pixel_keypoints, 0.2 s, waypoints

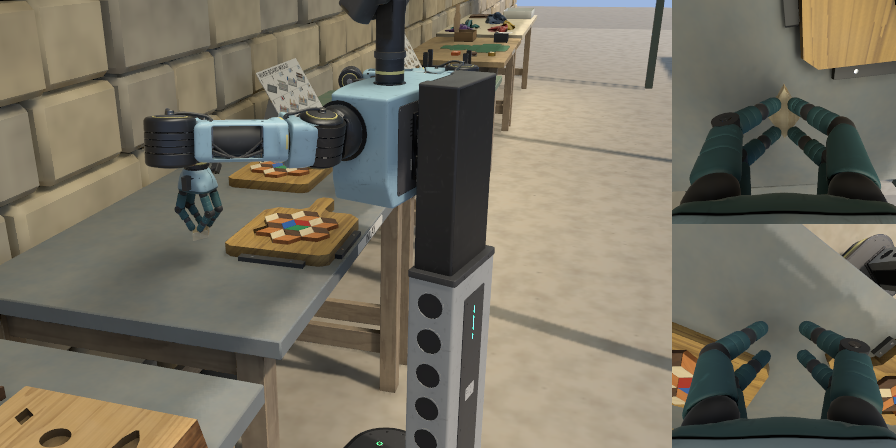R 44 -198 2111, 2 94 35, 21 34 -92, 31, tips 19 -24 131, 19 23 131, -19 23 131, -19 -24 131. L -310 -1 1667, 1 94 35, 91 14 -39, 6, tips 19 11 130, 19 -11 130, -19 -11 130, -19 12 130. Base. Camera 672, -1 -94 -35

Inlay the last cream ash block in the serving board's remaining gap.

R514336500512393502516401498t500500500i500500500m500500500r500500500 L387413528393487529387485527t500490496i500515493m500515493r500485493 B500500500
